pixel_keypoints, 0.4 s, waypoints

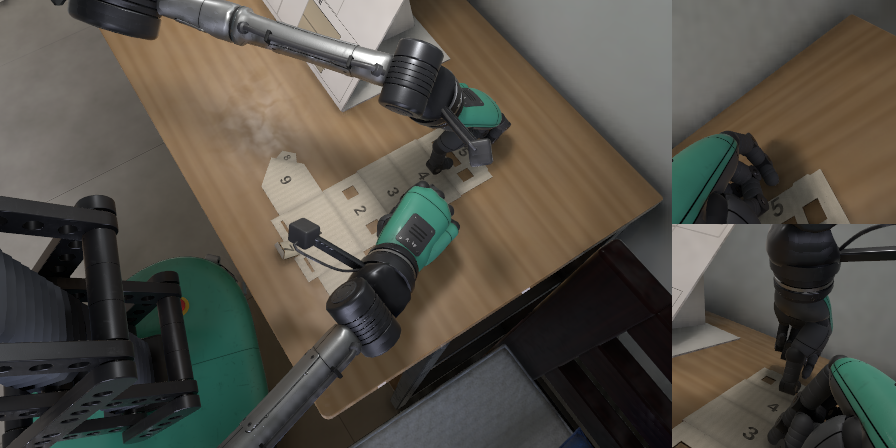R 93 -29 723, 4 -19 98, 66 -73 -17, 0, tips 21 44 81, 17 47 124, 6 43 74, -10 40 66, -22 39 60. L 175 -90 754, 1 49 87, -85 45 -25, 28, tips 16 -17 107, 16 -77 108, 6 -44 74, -10 -40 66, -22 -39 60. Base. Camera 659, -3 -42 -91

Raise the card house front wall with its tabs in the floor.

R579494513563479511573462512t500500500i499503501m500500500r500499500l500500500 L645316511612414510637396508t500500500i500500500m500500500r500500500l500500500 B500500500
